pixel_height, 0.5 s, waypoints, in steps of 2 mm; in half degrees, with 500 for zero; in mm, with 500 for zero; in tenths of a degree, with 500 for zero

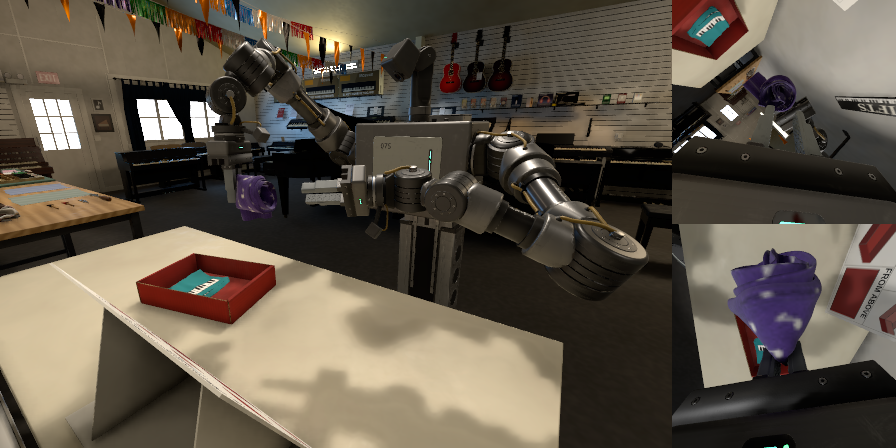R -230 151 690, -1 100 -5, -18 -5 -98, 10. L -57 137 639, -99 5 16, -14 -77 -62, 27. Base. Camera 1254, -1 30 95, 100 2 0

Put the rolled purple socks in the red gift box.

R225203542491506502498 L321197557457502498508
